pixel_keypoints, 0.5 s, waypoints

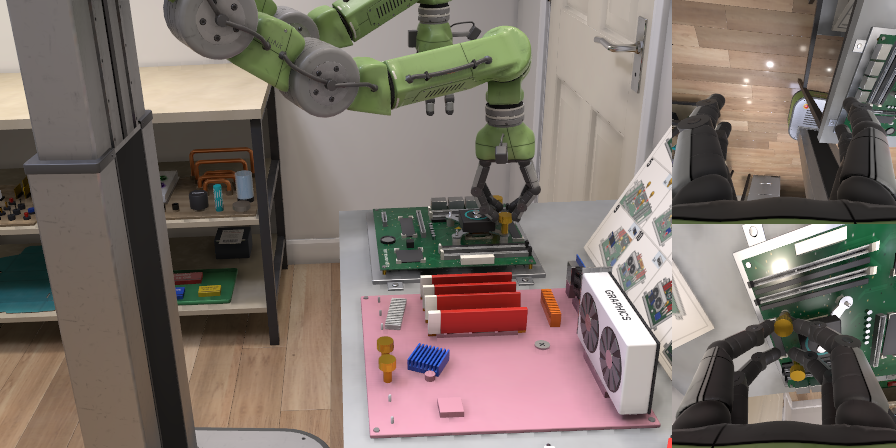R 279 -25 1308, 9 91 40, -97 -1 25, 18, tips 18 -17 147, 18 17 146, -18 12 145, -18 -12 145. L 191 -248 1569, 4 91 41, 6 40 -91, 126, tips 18 74 147, 18 -74 147, -18 -74 147, -18 74 147. Base. Camera 588, -4 -91 -41

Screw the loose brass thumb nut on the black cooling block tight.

R678376492680484485675477495t500508497i500489496m500495498r500505498 L596220500602326500589298500 B500500500
